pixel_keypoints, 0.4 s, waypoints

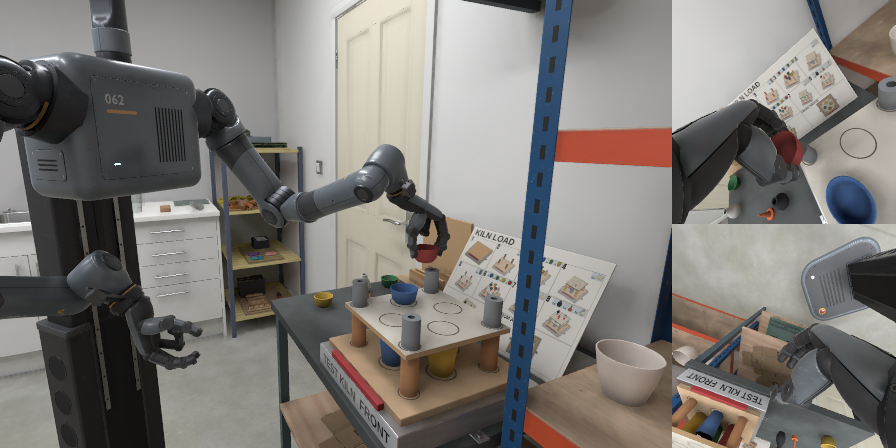R -280 235 750, 98 19 10, -21 96 18, 38, tips 17 20 123, 26 74 125, 6 74 125, -13 40 66. L 206 60 882, 1 98 20, -92 9 -39, 45, tips 16 -15 124, 26 -76 124, 6 -77 125, -14 -43 56. Base. Camera 498, 0 -98 -21

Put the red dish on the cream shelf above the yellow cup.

R293663500358656499354700501t500500500i500500500m500500500r500500500 L610485300595580310617576302t501490499i500504500m500505499r500500500 B500500500
